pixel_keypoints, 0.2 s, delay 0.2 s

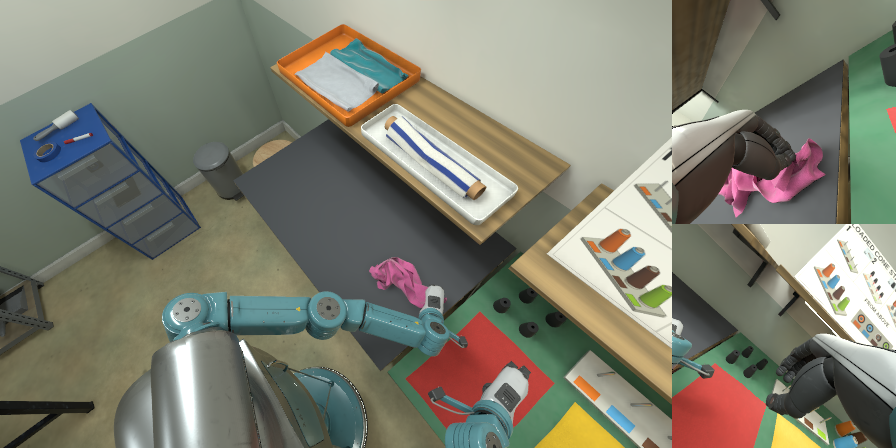R 350 334 673, 33 33 88, 73 -68 -2, 30, tips 15 25 124, 21 69 126, 4 69 125. L 309 242 1006, 18 27 95, -16 96 -25, 0, tips 13 -50 120, 21 -51 124, 5 -53 124. Base. Camera 1073, -13 -49 -86

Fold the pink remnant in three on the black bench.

R671742501t500500500i500500500m500500500 L600607490595615491595606491t506478487i499517491m500511494 B500500500
